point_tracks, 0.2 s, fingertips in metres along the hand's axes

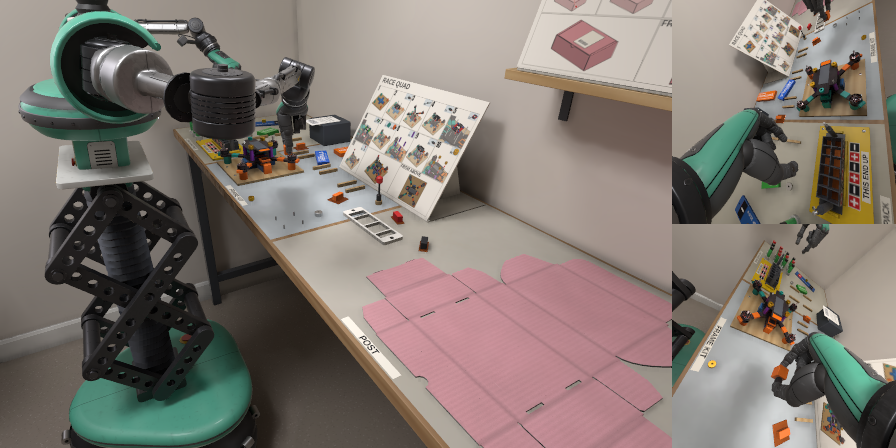R -123 -198 1135, 1 88 47, -25 -46 85, 13, tips 15 28 124, 15 66 125, 7 45 64, -10 43 57, -21 41 52. L -359 -438 1490, 1 88 47, -92 -17 35, 21, tips 15 -22 125, 16 -72 125, 6 -44 75, -10 -40 66, -21 -39 60. Base. Camera 494, -1 -88 -47
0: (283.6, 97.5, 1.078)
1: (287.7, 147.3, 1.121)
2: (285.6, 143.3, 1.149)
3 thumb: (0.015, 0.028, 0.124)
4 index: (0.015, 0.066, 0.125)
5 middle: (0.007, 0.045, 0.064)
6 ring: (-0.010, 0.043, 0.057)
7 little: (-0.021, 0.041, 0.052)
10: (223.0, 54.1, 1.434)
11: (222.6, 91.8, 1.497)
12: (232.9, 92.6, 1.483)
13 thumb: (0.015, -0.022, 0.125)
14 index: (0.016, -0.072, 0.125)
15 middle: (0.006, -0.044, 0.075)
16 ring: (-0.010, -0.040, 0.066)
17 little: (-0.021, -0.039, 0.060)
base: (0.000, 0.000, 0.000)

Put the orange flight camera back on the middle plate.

0: (273.0, 93.9, 1.127)
1: (277.5, 140.8, 1.177)
2: (275.8, 138.5, 1.193)
3 thumb: (0.015, 0.036, 0.122)
4 index: (0.016, 0.059, 0.123)
10: (223.0, 54.2, 1.434)
11: (222.7, 91.8, 1.497)
12: (232.8, 92.7, 1.483)
13 thumb: (0.016, -0.022, 0.125)
14 index: (0.015, -0.071, 0.125)
15 middle: (0.005, -0.044, 0.075)
16 ring: (-0.010, -0.040, 0.067)
